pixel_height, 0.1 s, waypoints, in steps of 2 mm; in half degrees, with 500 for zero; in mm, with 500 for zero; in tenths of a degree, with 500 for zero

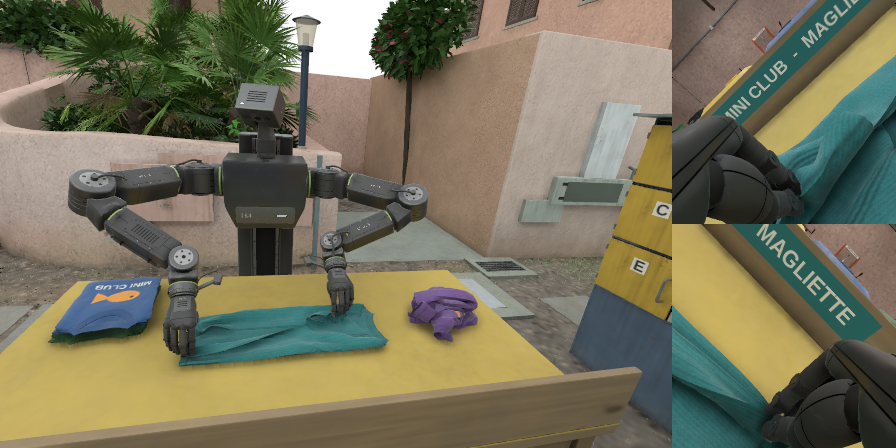R -288 523 597, 7 98 -21, 31 -22 -92, 0, tips 13 33 105, 18 45 106, 3 44 106, -11 39 102, -24 40 92. L 36 509 757, 7 93 -36, -19 36 91, 0, tips 12 -35 105, 18 -44 106, 3 -41 106, -11 -38 103, -24 -40 92. Base. Camera 1329, 2 32 95, 100 -7 0

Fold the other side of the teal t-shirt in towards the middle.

R189348403500500500500t507544468i496471484m501486492r500500500l500501500 L334312408500500500501t509456468i496528484m503514491r500500500l500500500 B499500500
